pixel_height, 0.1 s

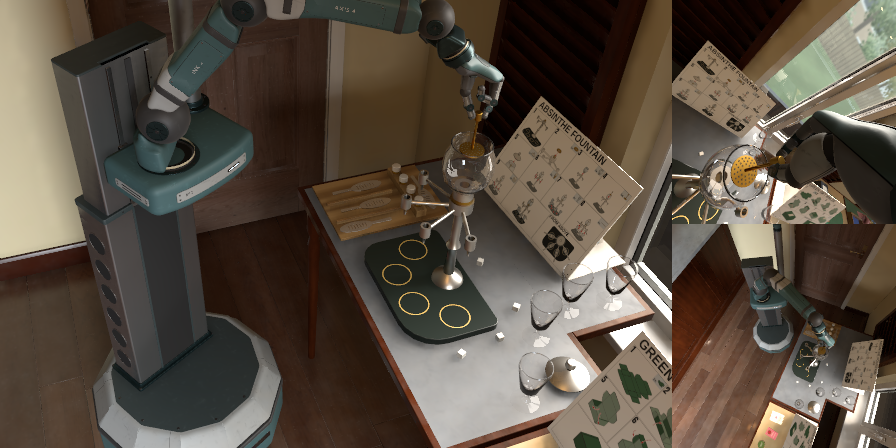R 327 902 1341, 3 98 -17, 99 0 15, 3, tips 15 34 125, 16 59 125, 7 45 63. Base. Camera 1415, 2 67 74, 100 -4 0

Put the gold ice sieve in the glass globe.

R475128471500500499497t501510497i502490497m500500500 B500500500
